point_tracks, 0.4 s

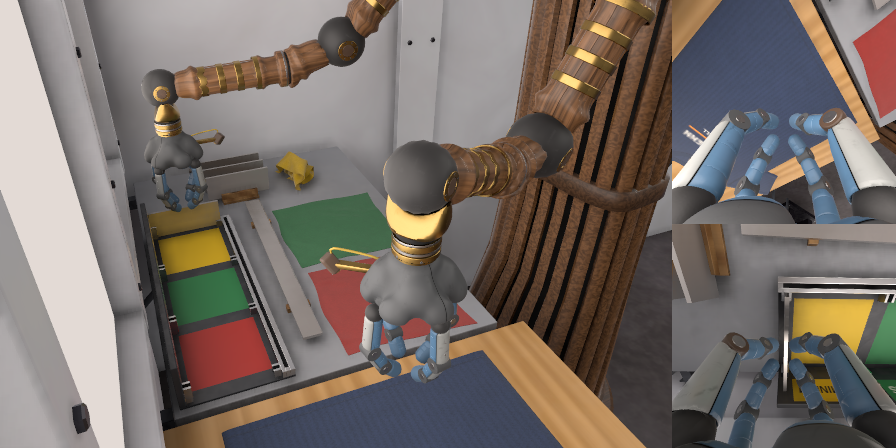R -374 -58 1401, 3 84 54, -40 50 -77, 29, tips 0 -24 179, 24 0 179, 0 24 179, -24 0 178. L 100 185 790, 2 84 54, -48 -47 74, 28, tips 0 24 179, 23 0 179, 0 -23 178, -23 0 178. Base. Camera 794, -2 -84 -54
0: (173.2, 154.8, 1.336)
1: (187.8, 194.6, 1.419)
2: (175.9, 204.0, 1.382)
3: (0.000, -0.024, 0.179)
4: (0.024, 0.000, 0.179)
5: (0.000, 0.024, 0.179)
6: (-0.024, 0.000, 0.178)
10: (412.2, 289.5, 0.725)
11: (398.2, 346.4, 0.808)
12: (418.0, 368.6, 0.772)
13: (0.000, 0.024, 0.179)
14: (0.023, 0.000, 0.179)
15: (0.000, -0.023, 0.178)
16: (-0.023, 0.000, 0.178)
base: (0.000, 0.000, 0.000)

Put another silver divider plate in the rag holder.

0: (185.6, 128.1, 1.377)
1: (199.2, 168.4, 1.460)
2: (187.9, 176.8, 1.423)
4: (0.025, 0.000, 0.178)
10: (412.8, 289.4, 0.725)
11: (398.6, 346.3, 0.808)
12: (418.4, 368.6, 0.772)
13: (0.000, 0.025, 0.178)
15: (0.000, -0.023, 0.179)
16: (-0.023, 0.000, 0.179)
